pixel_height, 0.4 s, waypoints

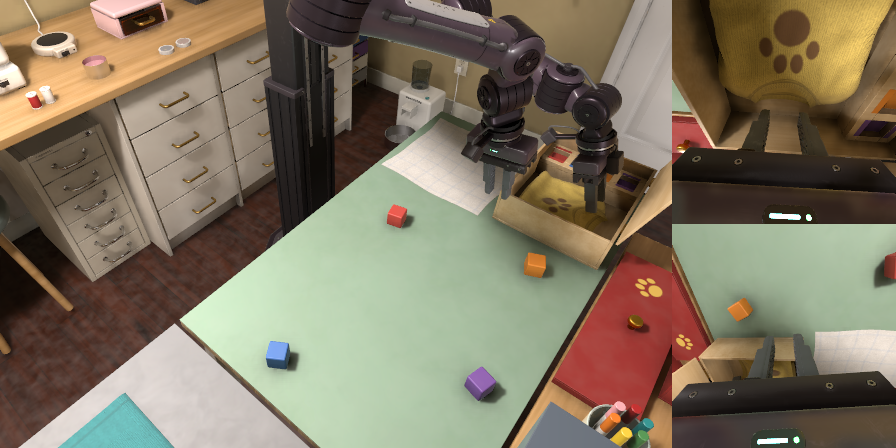R 299 603 674, 18 98 -1, -75 14 65, 22. L 529 681 723, 26 94 -22, 65 0 76, 34. Base. Camera 759, -1 72 70, 100 1 0

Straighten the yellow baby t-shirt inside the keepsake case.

R497188157500500500500 L590220024 B500500500
